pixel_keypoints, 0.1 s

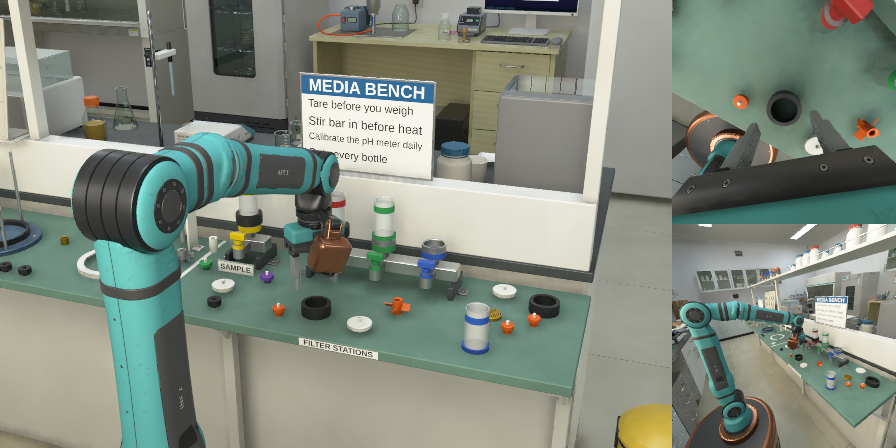R -41 109 1612, 1 92 38, 89 -18 42, 69. Camera 796, -1 -92 -38

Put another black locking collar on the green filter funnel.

R477501501
